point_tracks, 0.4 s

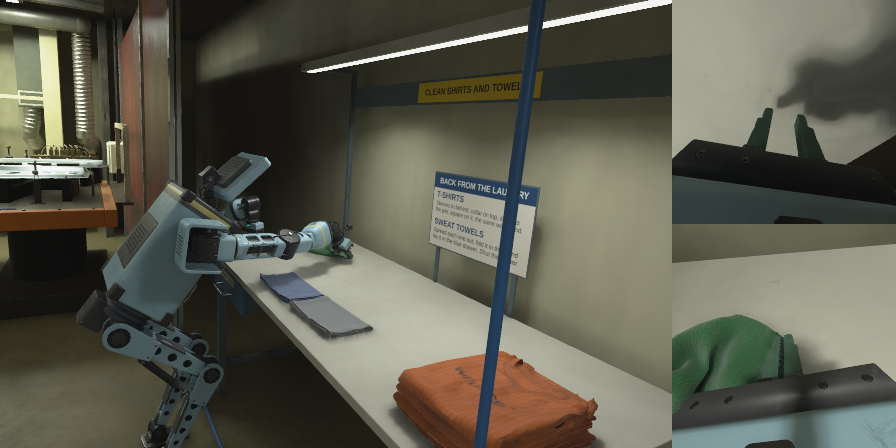R 67 152 2225, 46 62 63, 69 19 -70, 3. L -392 106 2219, 4 97 26, -74 -14 66, 32. Base. Camera 1404, 6 -98 -20
0: (337.5, 239.6, 2.149)
1: (347.2, 253.9, 2.233)
2: (350.6, 255.1, 2.216)
10: (251.3, 221.0, 2.188)
11: (250.2, 244.2, 2.236)
12: (256.9, 246.1, 2.202)
base: (0.000, 0.000, 0.000)

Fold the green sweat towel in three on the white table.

0: (337.1, 239.4, 2.149)
1: (346.5, 253.8, 2.234)
2: (350.4, 255.1, 2.216)
10: (251.4, 221.0, 2.188)
11: (250.3, 244.2, 2.236)
12: (257.0, 246.1, 2.202)
